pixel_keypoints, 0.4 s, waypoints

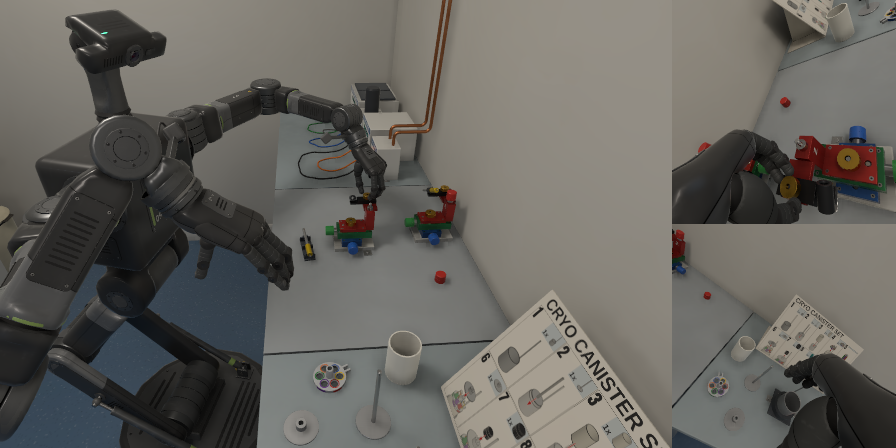R -131 67 579, -2 82 57, 100 0 4, 96, tips 15 -12 123, 21 106 124, 4 106 125, -13 107 122, -28 104 102. L 91 -93 1208, -2 81 58, -71 -42 57, 24, tips 16 -28 124, 24 -67 125, 6 -67 125, -10 -41 57, -22 -41 52. Base. Camera 746, 2 -82 -57

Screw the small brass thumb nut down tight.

R397462500 L532397499521451489539453508t500502500i500500500m500501500r500501502l500500503 B500500500
